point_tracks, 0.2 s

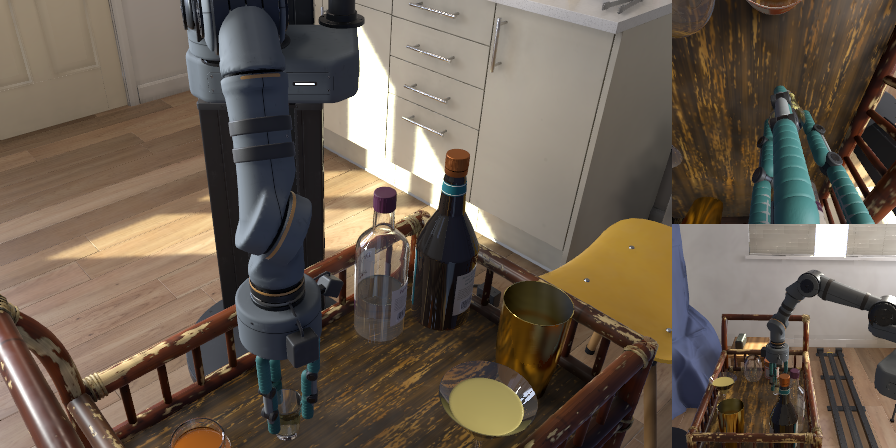R -66 246 868, 1 83 55, -100 0 1, 40. Base. Camera 1410, 0 -83 -56
0: (280.6, 341.5, 0.802)
1: (307.9, 407.4, 0.868)
2: (262.7, 407.4, 0.868)
base: (0.000, 0.000, 0.000)

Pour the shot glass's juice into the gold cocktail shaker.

0: (280.6, 341.8, 0.802)
1: (304.7, 407.7, 0.868)
2: (265.9, 407.7, 0.869)
